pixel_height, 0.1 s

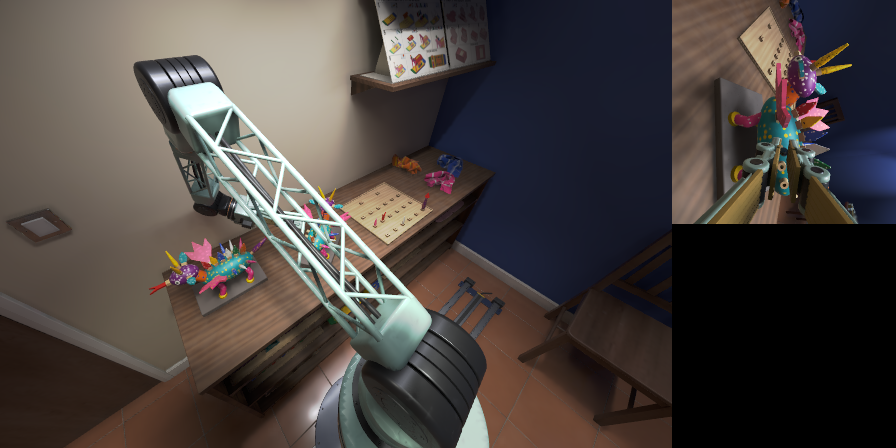R -171 671 679, 91 42 5, 40 -83 -38, 10. Camera 832, 0 70 71, 100 0 0

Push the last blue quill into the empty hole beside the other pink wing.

R296225153500499500490
